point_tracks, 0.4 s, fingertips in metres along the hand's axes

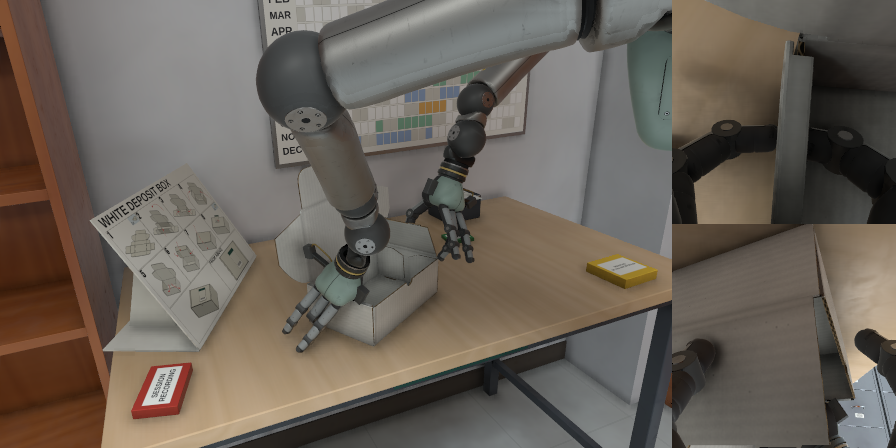R 187 41 995, -35 93 13, 56 32 -77, 92, tips 0 -55 145, 23 103 129, 0 54 147, -23 103 129. L -25 184 925, -33 72 61, 63 -31 71, 4, tips 0 12 127, 23 -78 145, 0 -10 129, -23 -88 140. Base. Camera 511, -6 -94 -35
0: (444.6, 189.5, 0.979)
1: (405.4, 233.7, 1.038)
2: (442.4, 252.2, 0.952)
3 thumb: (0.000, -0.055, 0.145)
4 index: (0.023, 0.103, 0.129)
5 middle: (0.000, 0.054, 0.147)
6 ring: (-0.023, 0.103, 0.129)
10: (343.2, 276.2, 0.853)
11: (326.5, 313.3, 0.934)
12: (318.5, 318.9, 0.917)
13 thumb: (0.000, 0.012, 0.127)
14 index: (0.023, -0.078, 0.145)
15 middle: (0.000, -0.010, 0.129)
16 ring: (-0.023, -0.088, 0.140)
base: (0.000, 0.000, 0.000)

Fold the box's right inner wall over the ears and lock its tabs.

0: (446.3, 197.7, 0.964)
1: (400.3, 235.9, 1.027)
2: (443.8, 262.5, 0.964)
3 thumb: (0.000, -0.058, 0.145)
5 middle: (0.000, 0.056, 0.147)
10: (343.8, 284.7, 0.855)
11: (326.6, 320.7, 0.936)
12: (320.1, 325.5, 0.922)
13 thumb: (0.000, -0.001, 0.120)
14 index: (0.023, -0.077, 0.146)
15 middle: (0.000, 0.013, 0.114)
16 ring: (-0.023, -0.089, 0.140)
